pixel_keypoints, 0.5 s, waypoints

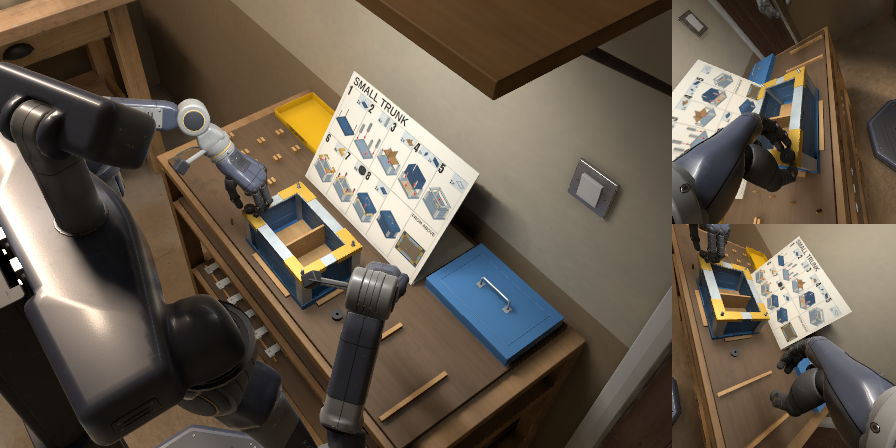R 67 149 1195, 0 65 76, 25 -74 63, 34, tips 15 22 124, 23 71 126, 7 72 125, -10 40 66, -21 39 59. L -192 -38 1461, 0 65 76, -91 -30 27, 30, tips 15 -24 124, 24 -68 125, 6 -68 126, -10 -40 66, -21 -40 59. Base. Camera 1222, 0 -65 -76

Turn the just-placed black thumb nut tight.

R538562500531641499539601501t500500501r500500499l499500499 L407415500405469499420477501t500493500i500504500m500505499r500500500l499500500 B500500500
